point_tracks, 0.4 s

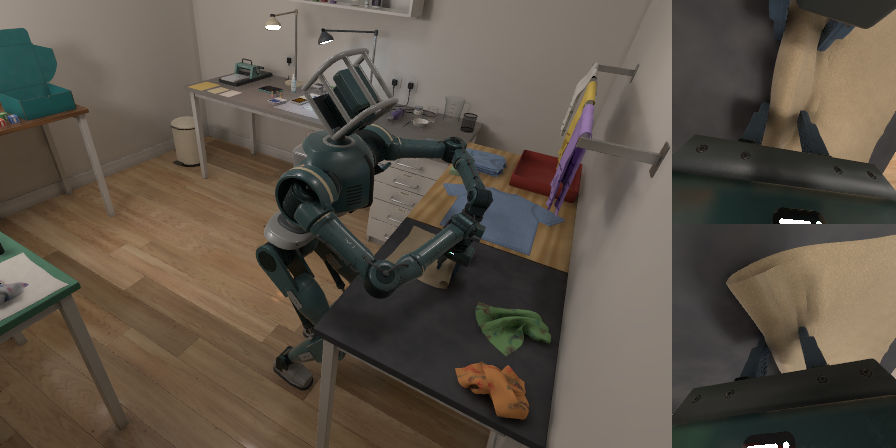R 361 145 1269, -3 68 74, -85 -40 34, 40. L 412 98 1339, -24 87 43, -85 -40 34, 40. Base. Camera 1592, 6 -82 -57
0: (455.2, 244.2, 1.181)
1: (454.6, 271.7, 1.259)
2: (437.3, 263.6, 1.280)
10: (468.1, 220.9, 1.288)
11: (446.5, 247.7, 1.350)
12: (463.1, 255.1, 1.329)
base: (0.000, 0.000, 0.000)

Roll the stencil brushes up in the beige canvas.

0: (452.2, 240.2, 1.181)
1: (454.5, 268.5, 1.254)
2: (439.3, 262.8, 1.275)
10: (464.5, 217.7, 1.289)
11: (447.2, 247.0, 1.347)
12: (461.8, 252.2, 1.326)
